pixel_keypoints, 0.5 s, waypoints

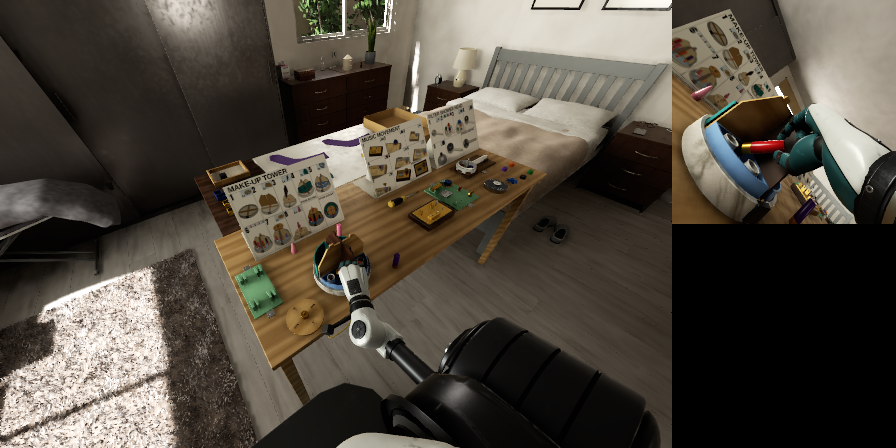R 40 144 784, 6 -18 98, -34 -93 -15, 6, tips 14 31 124, 19 59 125, 6 44 66, -10 40 59, -22 40 53. Base. Head -34 43. Camera 743, -3 -73 -69

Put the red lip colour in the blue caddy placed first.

R509584460510564465509557467t503516495i499486495m500500497r500502497l500501498 B500500500
